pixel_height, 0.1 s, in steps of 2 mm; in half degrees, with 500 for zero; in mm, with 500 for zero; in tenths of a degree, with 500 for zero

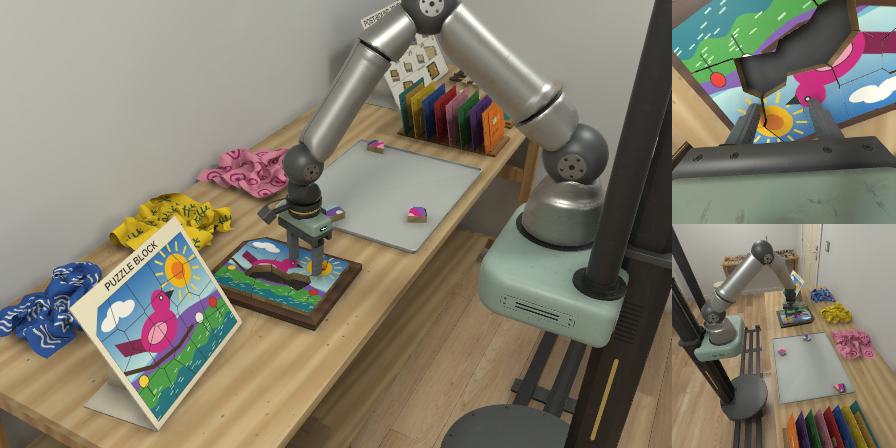R -54 811 1143, 0 100 0, -68 0 73, 61. Base. Camera 1651, 1 53 85, 100 -1 0

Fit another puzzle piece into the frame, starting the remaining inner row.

R305254427
